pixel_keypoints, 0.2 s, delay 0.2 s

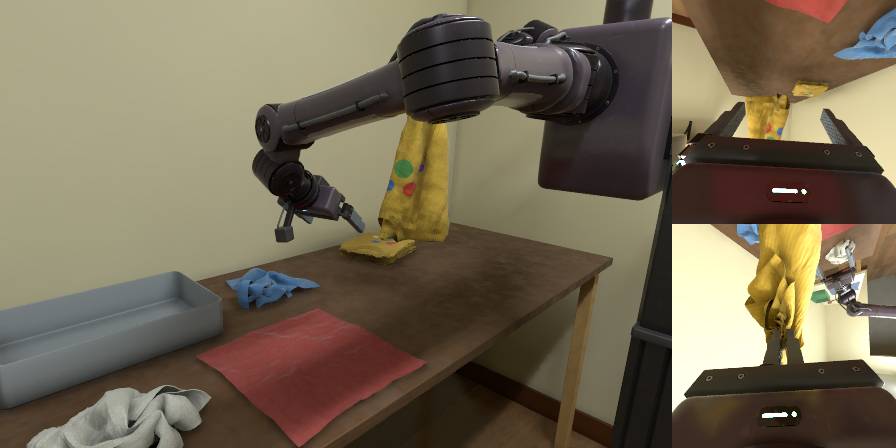R 252 -337 1065, -88 46 -11, 25 25 -94, 7. L -6 -5 876, 42 39 82, -85 -14 50, 110. Base. Camera 1271, 2 -97 -25

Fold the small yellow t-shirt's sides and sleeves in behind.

R635261526597298514602298522 L468455500 B500500500
